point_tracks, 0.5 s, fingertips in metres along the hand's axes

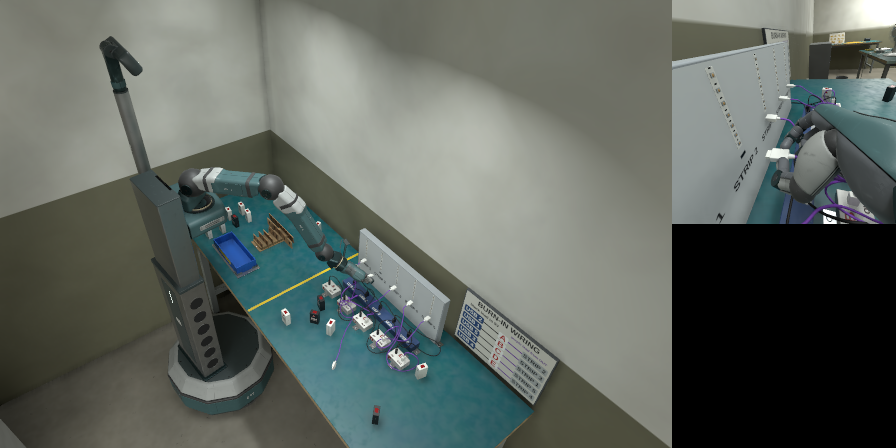R 145 230 2035, 61 30 73, 52 55 -66, 4, tips 14 33 107, 19 59 110, 6 45 62. Base. Camera 1617, 1 -76 -65
0: (352.6, 270.2, 1.947)
1: (367.3, 274.8, 2.042)
2: (370.5, 278.3, 2.027)
3 thumb: (0.014, 0.033, 0.107)
4 index: (0.019, 0.059, 0.110)
5 middle: (0.006, 0.045, 0.062)
base: (0.000, 0.000, 0.000)

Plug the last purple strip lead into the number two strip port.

0: (356.9, 270.3, 1.963)
1: (371.3, 275.0, 2.058)
2: (374.0, 277.8, 2.046)
3 thumb: (0.016, 0.046, 0.100)
4 index: (0.021, 0.044, 0.100)
